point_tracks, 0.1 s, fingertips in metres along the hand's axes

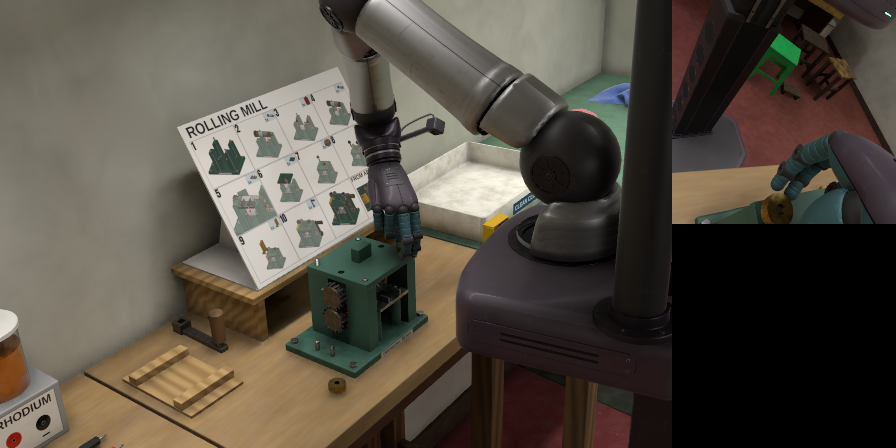R 114 33 1437, 6 90 42, 21 40 -89, 34, tips 15 22 124, 24 71 126, 7 71 126, -10 40 66, -21 39 59. Camera 798, -6 -91 -42
0: (401.1, 176.3, 1.386)
1: (398.6, 236.2, 1.461)
2: (407.8, 249.9, 1.413)
3 thumb: (0.015, 0.022, 0.124)
4 index: (0.024, 0.071, 0.126)
5 middle: (0.007, 0.071, 0.126)
6 ring: (-0.010, 0.040, 0.066)
7 little: (-0.021, 0.039, 0.059)

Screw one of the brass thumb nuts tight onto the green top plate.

0: (400.8, 176.5, 1.386)
1: (395.8, 236.8, 1.460)
2: (410.1, 249.5, 1.414)
5 middle: (0.007, 0.072, 0.126)
